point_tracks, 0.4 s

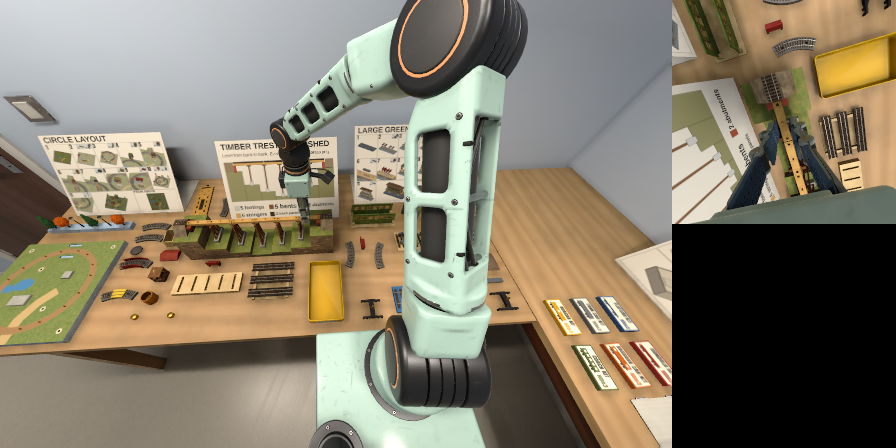R -96 -30 711, 1 61 79, 5 79 -61, 21. Base. Camera 699, 0 -61 -79
0: (299.6, 185.5, 0.617)
1: (304.9, 208.7, 0.724)
2: (304.5, 218.6, 0.699)
base: (0.000, 0.000, 0.000)

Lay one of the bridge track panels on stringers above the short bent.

0: (287.9, 187.5, 0.570)
1: (295.5, 210.9, 0.680)
2: (294.5, 224.1, 0.649)
